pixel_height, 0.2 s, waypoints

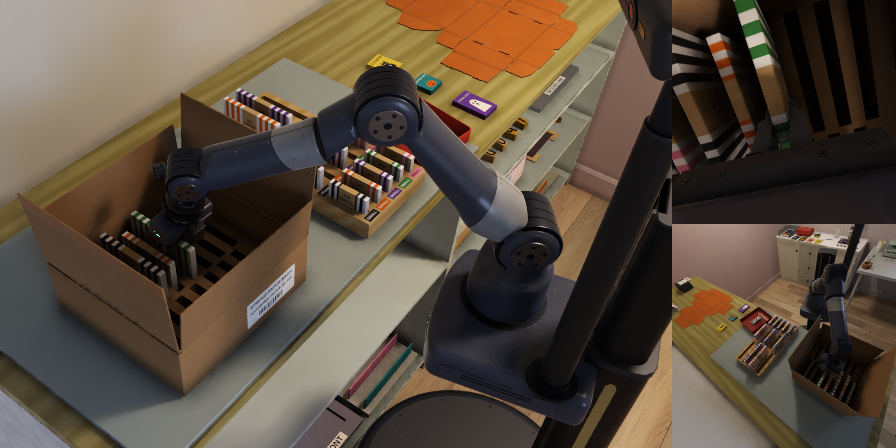R -233 1033 969, -20 97 16, 59 -1 81, 14. Base. Camera 1121, 4 70 71, 100 -6 0

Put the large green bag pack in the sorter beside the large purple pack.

R176210178501499501496 B500500500
